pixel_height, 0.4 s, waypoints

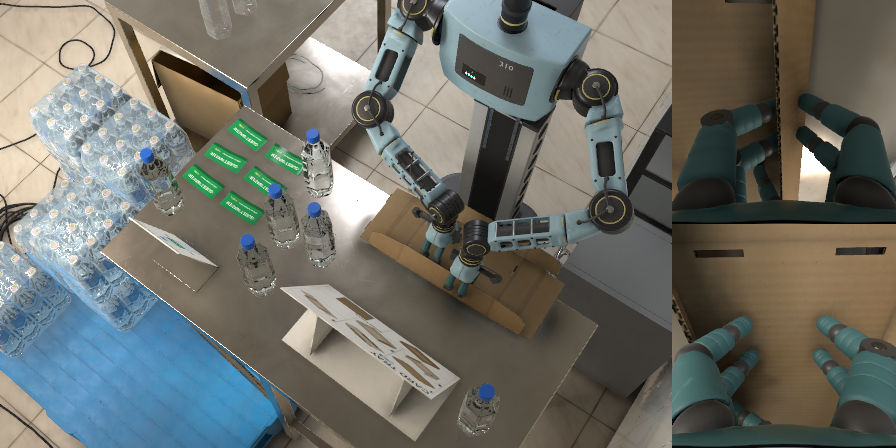R 188 1823 891, 0 100 0, 59 0 81, 57, tips 19 -36 131, 19 38 131, -19 38 131, -19 -34 131. L 234 1816 776, -9 99 -12, -59 -15 -79, 5, tips 18 20 129, 19 -2 122, -19 -2 122, -19 20 129. Base. Camera 1840, -4 88 47, 100 5 0

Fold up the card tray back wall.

R438247008500501501502t500498500i500500501m500501501r500497501 L460285015501501499510t500500501i500489507m500488507r500498501 B500500500
